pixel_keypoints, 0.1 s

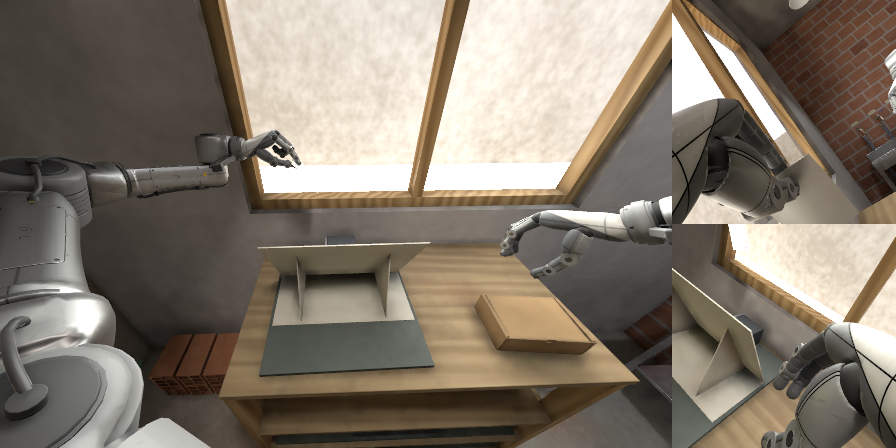R 373 73 447, -29 78 55, -40 -62 67, 42, tips 14 22 134, 25 80 135, 7 80 135, -11 81 132. L -118 -175 648, 78 48 40, -62 67 42, 0, tips 18 -48 132, 18 -58 135, 7 -49 68, -11 -46 60. Base. Head 22 35. Camera 1409, 0 -82 -57

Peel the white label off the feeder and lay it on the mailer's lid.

R737480500699568504671539495t500500500i500500500m500500500r500500500 L417356478454400479458392479t500481491i505525487m500501500r500501500 B500500500
